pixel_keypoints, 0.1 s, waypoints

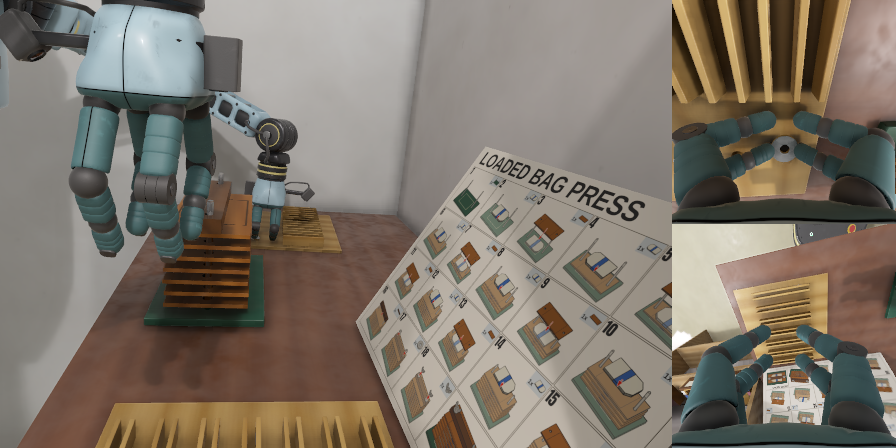R -121 2 328, -9 96 27, 1 -27 96, 25, tips 19 -21 130, 19 21 131, -19 21 131, -19 -21 131. L -152 38 1028, -16 97 21, 12 23 -97, 14, tips 19 15 107, 19 -15 107, -19 -17 107, -19 18 108. Base. Camera 333, 10 -96 -27

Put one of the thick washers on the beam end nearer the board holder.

R316215496301519489329488503i500500500m500500500 L434435498426522501427517495t500498500i500502499m500504499r500495499 B500500500
